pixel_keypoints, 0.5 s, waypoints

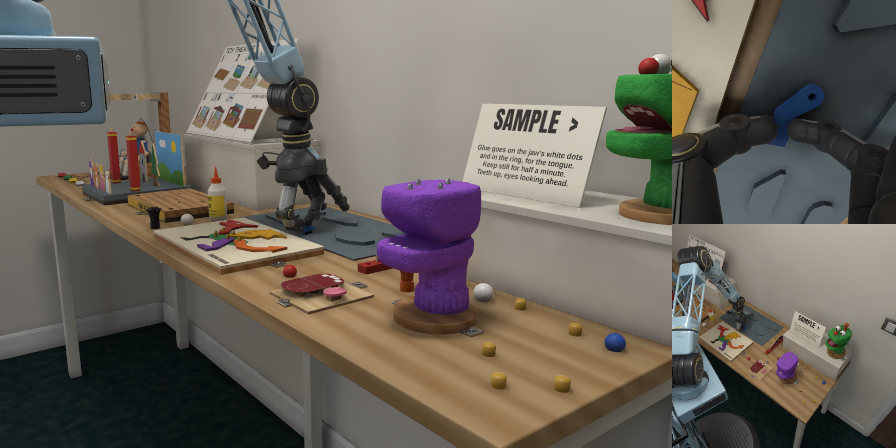R -68 4 1330, 7 95 32, 51 -31 80, 8, tips 0 -18 158, 30 120 161, 0 13 160, -30 123 158. Camera 313, -1 -97 -22

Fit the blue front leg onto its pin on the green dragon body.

R457406493459489495465485490t500501499i500499500m500498499r500493505
